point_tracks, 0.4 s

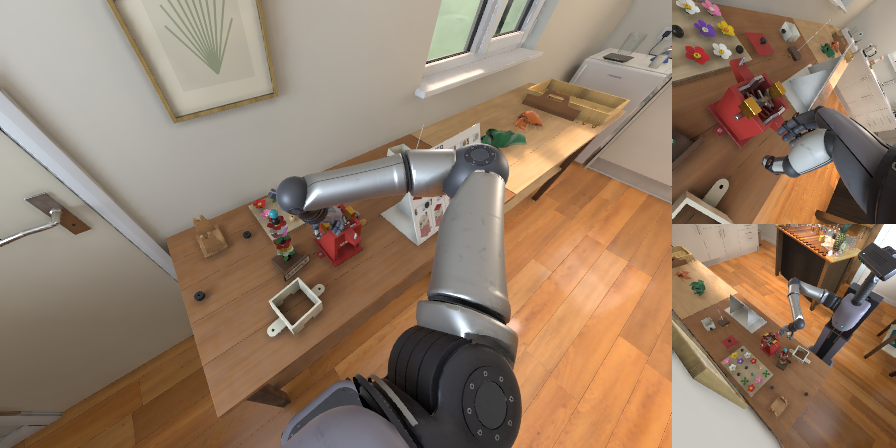R -28 21 609, -9 70 71, 74 -44 52, 33, tips 13 17 104, 18 63 105, 4 63 105, -10 63 102. Base. Head -35 50. Camera 685, 0 -64 -77
0: (327.5, 195.2, 0.524)
1: (316.6, 235.7, 0.595)
2: (332.1, 226.5, 0.623)
3: (0.013, 0.017, 0.104)
4: (0.018, 0.063, 0.105)
5: (0.004, 0.063, 0.105)
6: (-0.010, 0.063, 0.102)
base: (0.000, 0.000, 0.000)
head: (-0.610, 0.871)

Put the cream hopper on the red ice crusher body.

0: (310.5, 236.8, 0.524)
1: (299.7, 274.5, 0.586)
2: (312.5, 265.5, 0.615)
3: (0.013, 0.024, 0.103)
4: (0.018, 0.057, 0.104)
5: (0.003, 0.059, 0.105)
6: (-0.010, 0.060, 0.102)
